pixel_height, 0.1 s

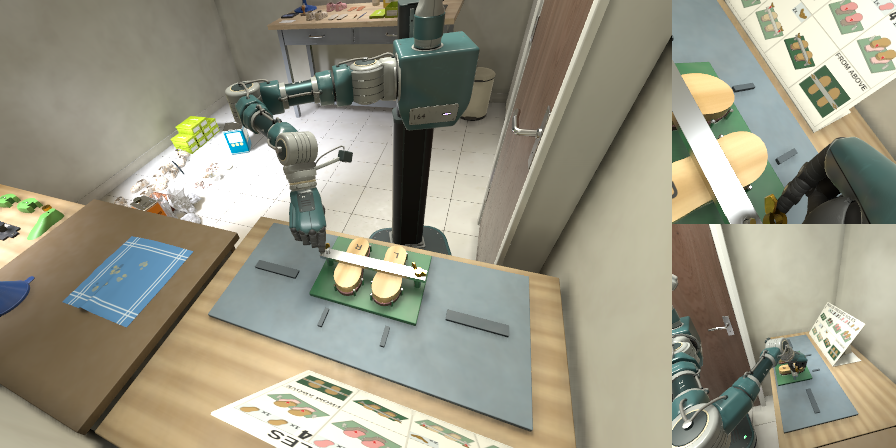R -99 541 490, -1 100 1, 12 1 -99, 3, tips 15 35 124, 15 63 125, 6 44 64, -10 42 58, -22 41 52. Base. Camera 647, -8 70 71, 99 12 0

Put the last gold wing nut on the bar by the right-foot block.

R322242104500500500497t501506498i501494499m500500500r500500500l500500500 B500500500
